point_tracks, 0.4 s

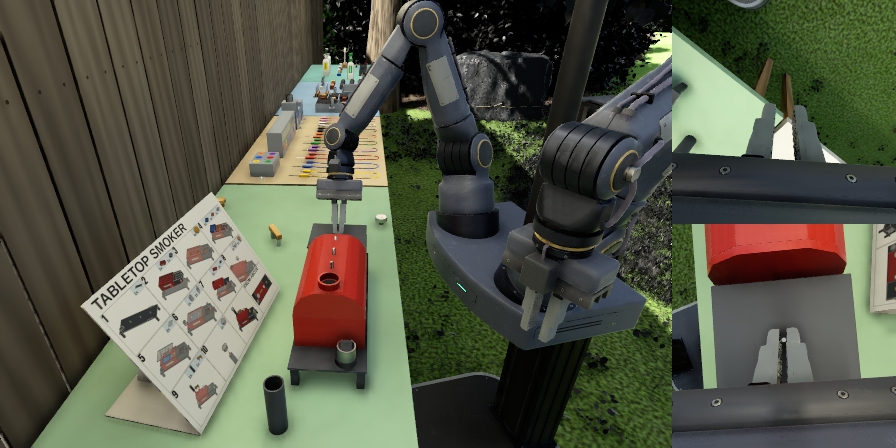R 6 13 1042, -4 100 -2, -100 -3 7, 5. L 260 130 541, 1 88 48, 55 40 -74, 16. Base. Camera 675, -1 -88 -48
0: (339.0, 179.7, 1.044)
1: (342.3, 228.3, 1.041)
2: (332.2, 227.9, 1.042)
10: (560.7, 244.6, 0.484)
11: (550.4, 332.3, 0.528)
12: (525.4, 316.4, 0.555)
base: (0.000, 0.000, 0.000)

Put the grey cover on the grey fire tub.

0: (339.5, 184.1, 1.045)
1: (341.7, 232.6, 1.042)
2: (333.6, 232.3, 1.043)
10: (560.9, 244.7, 0.484)
11: (550.5, 332.5, 0.528)
12: (525.6, 316.6, 0.554)
base: (0.000, 0.000, -0.001)
